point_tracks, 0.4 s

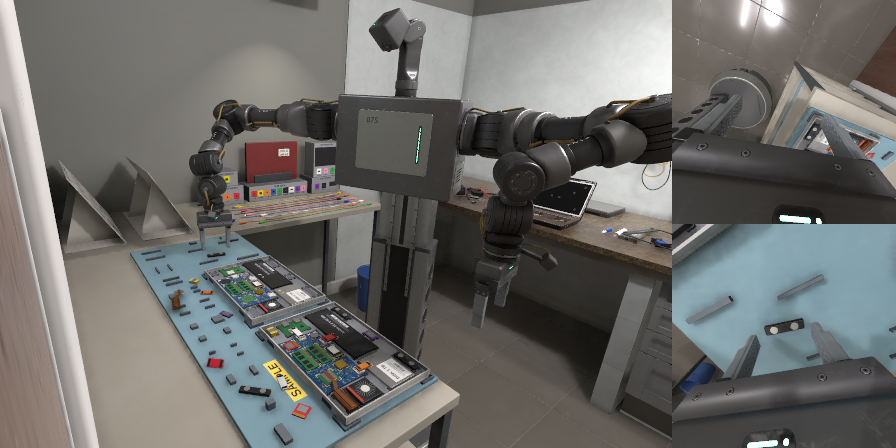R -420 74 1352, -4 95 31, -90 10 -42, 72. L 320 180 807, -5 95 32, -67 20 -71, 110. Base. Camera 570, 5 -95 -32
0: (213.0, 211.3, 1.314)
1: (228.3, 242.6, 1.371)
2: (201.2, 245.7, 1.332)
10: (498.9, 256.4, 0.769)
11: (475.3, 321.1, 0.760)
12: (499.8, 298.7, 0.853)
base: (0.000, 0.000, 0.000)

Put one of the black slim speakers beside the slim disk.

0: (213.4, 217.7, 1.321)
1: (228.6, 248.6, 1.378)
2: (201.7, 251.9, 1.339)
10: (498.7, 256.5, 0.769)
11: (475.2, 321.2, 0.760)
12: (499.7, 298.8, 0.853)
